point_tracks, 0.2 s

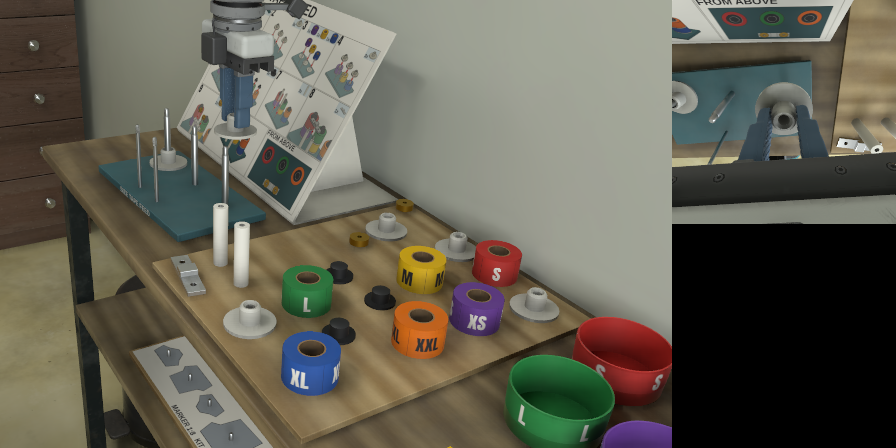R -138 -150 1050, -7 89 44, 61 39 -69, 23. Camera 1319, 7 -89 -45
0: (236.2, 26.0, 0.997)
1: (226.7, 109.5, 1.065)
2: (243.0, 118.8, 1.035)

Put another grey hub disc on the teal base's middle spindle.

0: (212.8, 15.9, 1.022)
1: (205.7, 98.4, 1.089)
2: (218.8, 106.1, 1.063)
